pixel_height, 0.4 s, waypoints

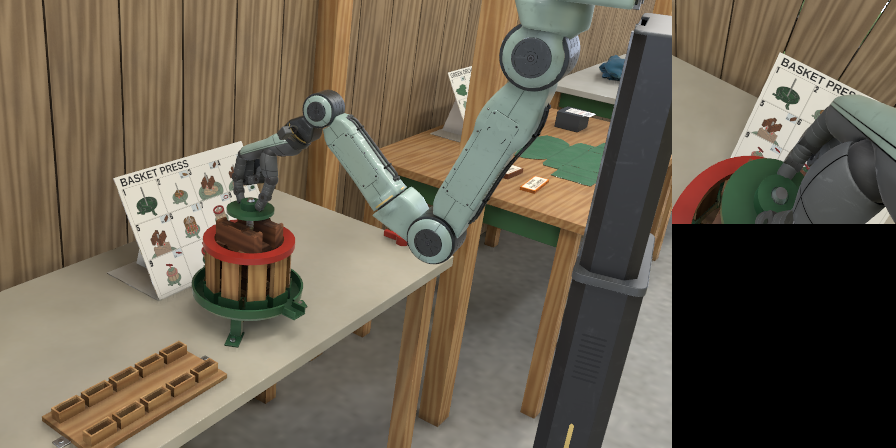R -135 645 1528, -15 97 -19, -80 -1 60, 22, tips 22 26 149, 20 81 150, 8 54 76, -14 51 67. Base. Camera 930, 3 41 91, 100 -8 0

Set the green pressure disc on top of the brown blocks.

R249207263500500500484t502528492i505473491m500500500r500500500 B499500500
